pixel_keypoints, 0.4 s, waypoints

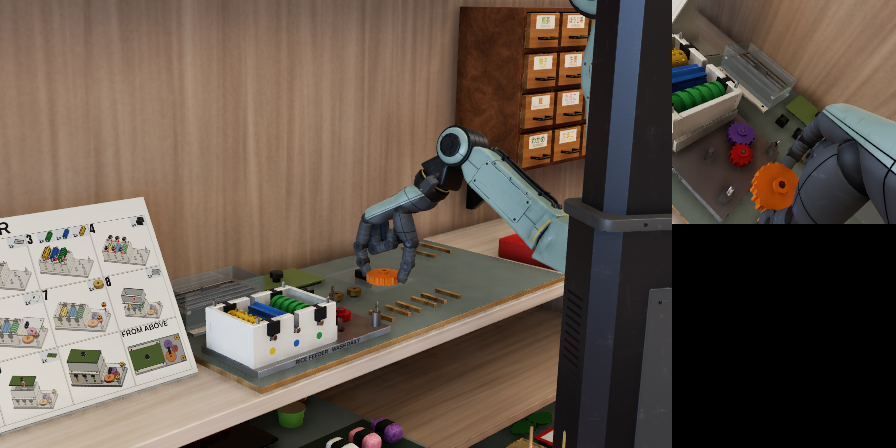R 86 83 1611, -6 99 15, -85 -13 51, 33, tips 19 20 148, 20 91 150, 8 54 76, -13 52 67. Base. Camera 579, 1 -97 -24

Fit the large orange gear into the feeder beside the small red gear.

R513488465519592468498588461t501513498i502486498m500500500r500500500 B499500500
